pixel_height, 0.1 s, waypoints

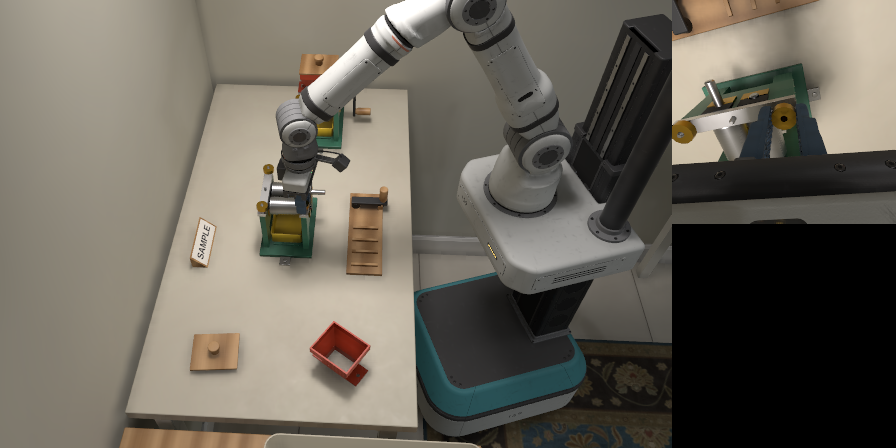R -75 989 867, 1 100 0, -20 0 -98, 22. Base. Camera 1142, 0 77 63, 100 1 0

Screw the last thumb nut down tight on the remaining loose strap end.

R302204146500501500478 B500500500
